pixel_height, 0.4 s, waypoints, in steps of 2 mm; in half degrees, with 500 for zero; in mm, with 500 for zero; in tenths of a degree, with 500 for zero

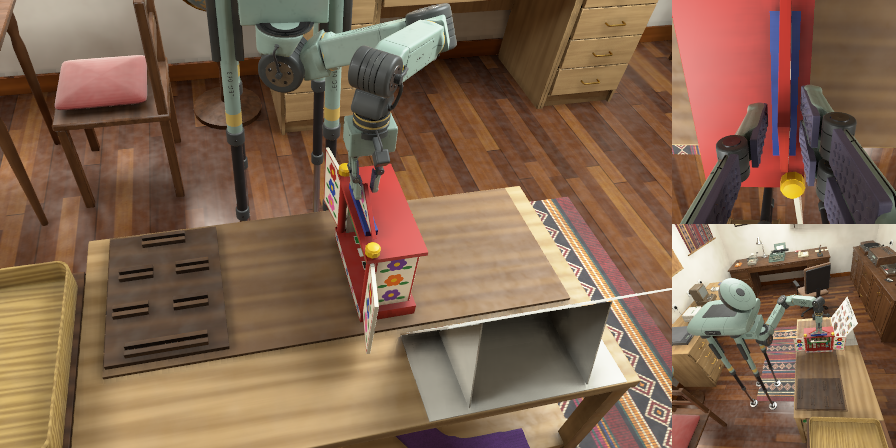R 90 750 796, 2 100 0, -98 2 -22, 23. Base. Camera 1782, 3 74 68, 100 -5 0

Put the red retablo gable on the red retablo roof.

R349155543500500501537 B500500500
